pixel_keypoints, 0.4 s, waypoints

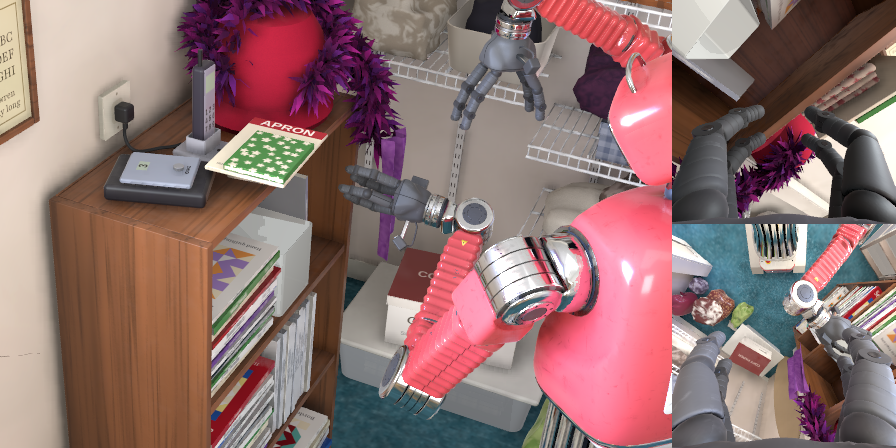R 284 -193 1847, -7 85 52, -93 14 -35, 126, tips 18 -74 147, 18 74 147, -18 74 147, -18 -74 147. L 30 -75 1957, -93 -31 22, -16 -20 -97, 44, tips 19 30 146, 18 -30 147, -18 -30 147, -18 30 146. Camera 1263, 7 -85 -52

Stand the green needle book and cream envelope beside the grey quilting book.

R671239500696328500624341500 L573453469511404470511439468t500500500i500500500m500501500r500500500
